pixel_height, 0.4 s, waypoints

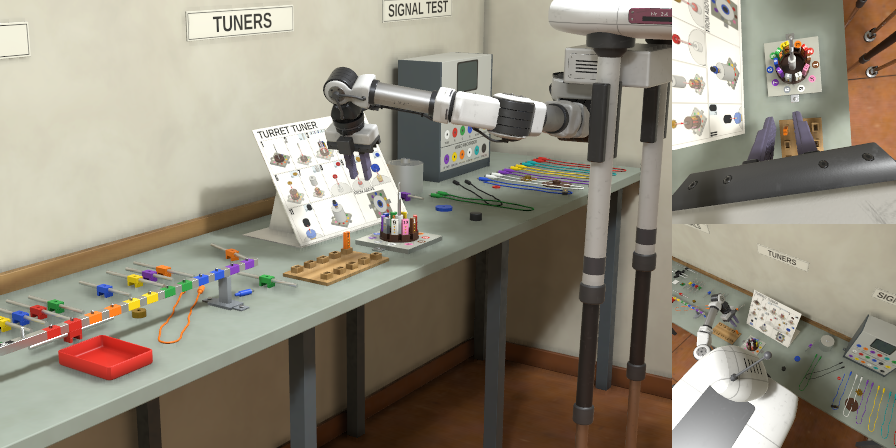R 51 471 2335, 19 92 34, 87 0 -49, 25. Base. Camera 659, 0 24 97, 100 1 0

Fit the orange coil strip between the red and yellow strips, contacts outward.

R344210108499514502500 B500500500
